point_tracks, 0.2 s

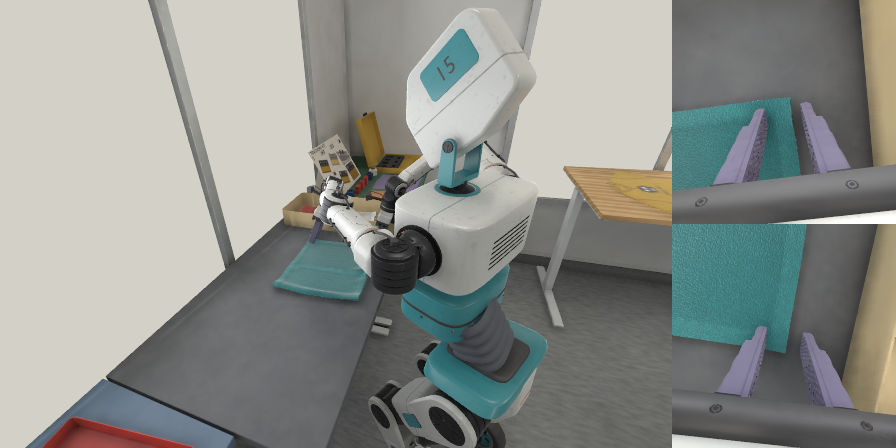R 157 81 1214, -22 83 52, 30 -45 84, 39. L -93 56 1288, -32 78 53, 30 -45 84, 39. Base. Camera 676, -6 -88 -47
0: (383.4, 218.3, 1.152)
1: (372.9, 247.3, 1.189)
2: (375.8, 239.8, 1.239)
10: (321.6, 213.6, 1.224)
11: (315.5, 233.0, 1.313)
12: (310.5, 239.8, 1.263)
base: (0.000, 0.000, 0.000)

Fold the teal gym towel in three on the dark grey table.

0: (383.4, 219.5, 1.154)
1: (372.7, 248.3, 1.191)
2: (375.7, 240.8, 1.241)
10: (321.7, 214.6, 1.227)
11: (315.6, 233.9, 1.316)
12: (310.6, 240.7, 1.266)
